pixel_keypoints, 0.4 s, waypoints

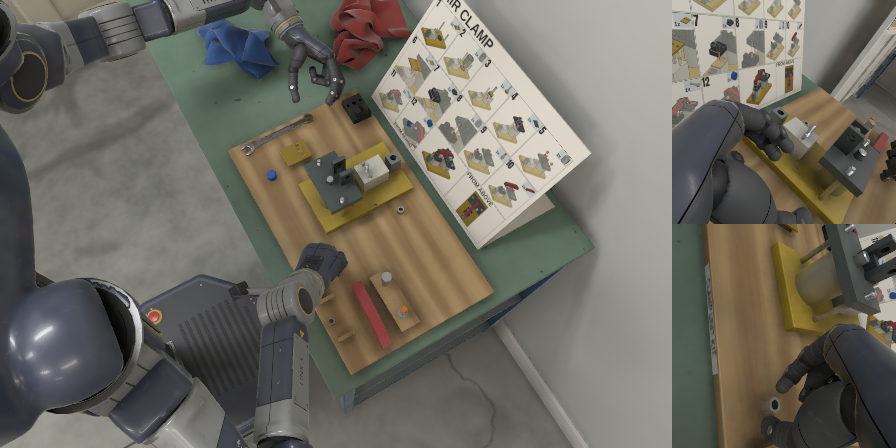R -24 101 1049, 23 39 89, 16 -92 36, 12, tips 15 27 124, 15 65 125, 6 44 74, -10 40 66, -22 39 60. L -45 -251 1081, -7 99 10, -100 -7 5, 51, tips 15 -14 124, 23 -79 125, 7 -80 126, -10 -40 65, -21 -39 59. Base. Camera 1049, -2 -37 -93

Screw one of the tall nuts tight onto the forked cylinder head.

R471548509486593507489565509t500500500i500500500m500500500r500500500l501500499 L480216500461308500493311500t500500500r500500500l500500500 B500500500
